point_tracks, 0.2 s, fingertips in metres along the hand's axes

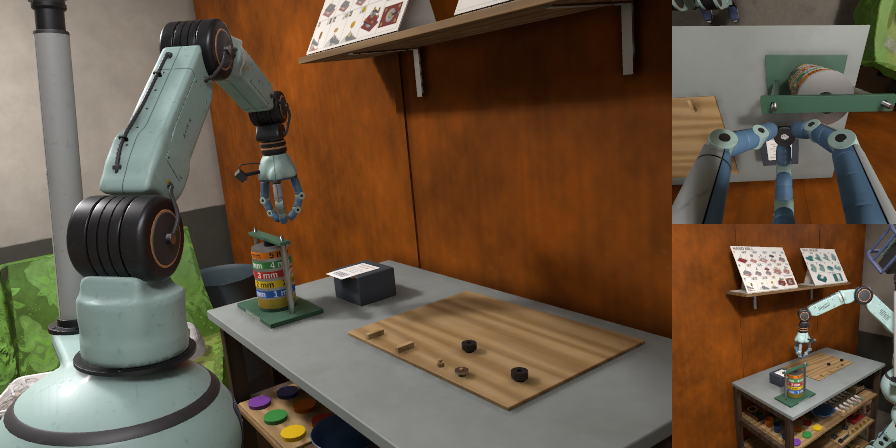R -122 -18 1456, 13 96 24, 0 -25 97, 18, tips 0 -17 146, 15 8 146, -15 8 145. Base. Camera 498, -12 -97 -19
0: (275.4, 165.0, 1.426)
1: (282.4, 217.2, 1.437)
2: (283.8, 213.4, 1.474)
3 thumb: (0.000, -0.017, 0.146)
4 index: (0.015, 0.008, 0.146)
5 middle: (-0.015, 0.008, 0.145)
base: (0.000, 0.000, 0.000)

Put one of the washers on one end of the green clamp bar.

0: (263.5, 162.3, 1.466)
1: (270.8, 212.3, 1.486)
2: (271.7, 209.9, 1.509)
3 thumb: (0.000, -0.010, 0.143)
4 index: (0.006, 0.003, 0.141)
5 middle: (-0.006, 0.004, 0.141)
